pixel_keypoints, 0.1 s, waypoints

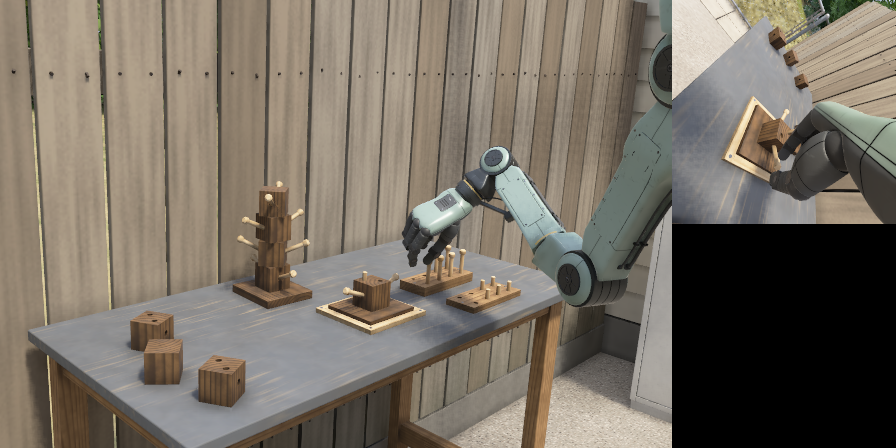R 187 77 1577, -28 78 55, -86 5 -51, 9, tips 19 36 149, 21 76 151, 8 52 89, -13 48 80. Camera 569, 4 -97 -24

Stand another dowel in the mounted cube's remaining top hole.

R623493511611555512598557511t500500500i499501500m500501499r500500500
